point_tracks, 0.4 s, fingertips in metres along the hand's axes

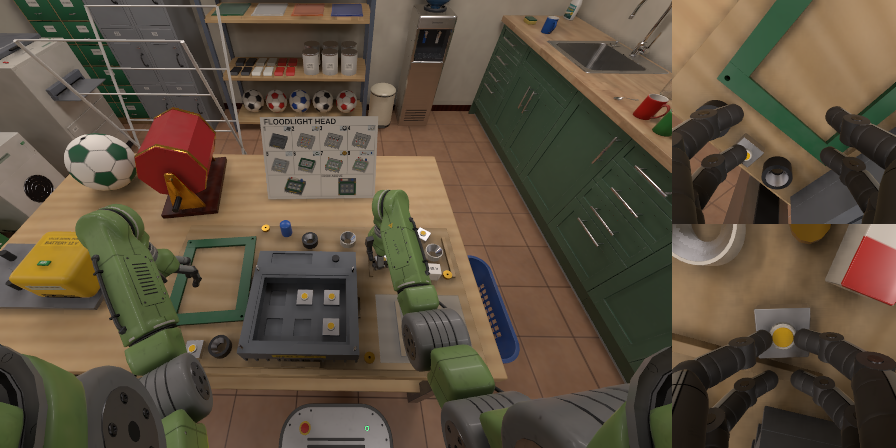R 134 112 861, 0 62 78, 31 75 -59, 16, tips 18 -16 147, 18 16 147, -18 13 146, -18 -13 146. L -402 164 688, 0 61 79, 70 -56 43, 62, tips 18 39 147, 18 -39 146, -18 -39 147, -18 39 147. Base. Head 0 52. Camera 788, 0 -62 -78
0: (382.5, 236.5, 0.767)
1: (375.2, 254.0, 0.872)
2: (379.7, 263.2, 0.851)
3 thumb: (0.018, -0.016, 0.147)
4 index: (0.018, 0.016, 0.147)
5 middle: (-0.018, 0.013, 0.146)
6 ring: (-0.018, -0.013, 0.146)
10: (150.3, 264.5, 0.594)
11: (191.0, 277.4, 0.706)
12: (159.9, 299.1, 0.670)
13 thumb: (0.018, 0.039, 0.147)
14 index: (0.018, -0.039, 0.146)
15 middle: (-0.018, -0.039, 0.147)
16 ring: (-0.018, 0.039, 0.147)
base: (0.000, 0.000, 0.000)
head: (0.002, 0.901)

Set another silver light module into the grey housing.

0: (383.5, 238.7, 0.765)
1: (376.9, 258.0, 0.865)
2: (379.6, 263.3, 0.853)
3 thumb: (0.018, -0.010, 0.145)
4 index: (0.018, 0.007, 0.144)
5 middle: (-0.018, 0.006, 0.143)
6 ring: (-0.018, -0.006, 0.143)
10: (150.7, 264.2, 0.594)
11: (191.2, 277.2, 0.707)
12: (160.1, 298.8, 0.671)
13 thumb: (0.018, 0.040, 0.146)
16 ring: (-0.018, 0.039, 0.146)
